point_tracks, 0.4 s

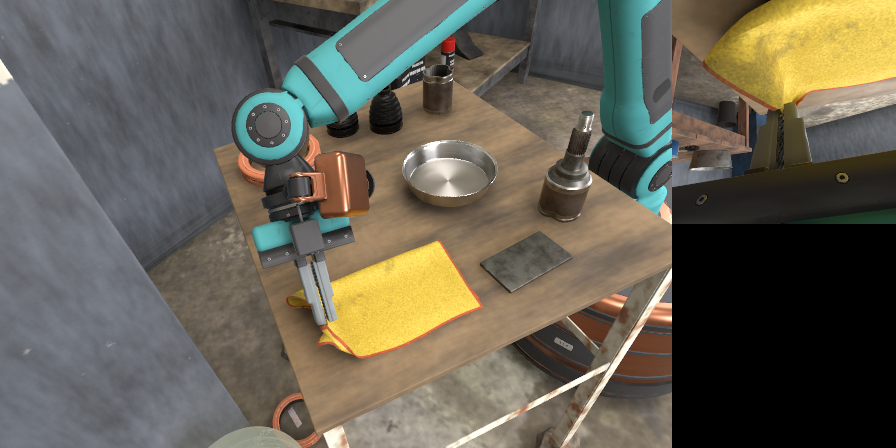R -14 106 522, 27 96 6, 94 -27 20, 3. Camera 1297, -13 -71 -69
0: (295.8, 215.2, 0.515)
1: (314.2, 314.0, 0.520)
2: (332.0, 308.1, 0.524)

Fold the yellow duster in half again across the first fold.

0: (297.6, 213.4, 0.514)
1: (316.1, 312.2, 0.519)
2: (331.8, 307.1, 0.523)
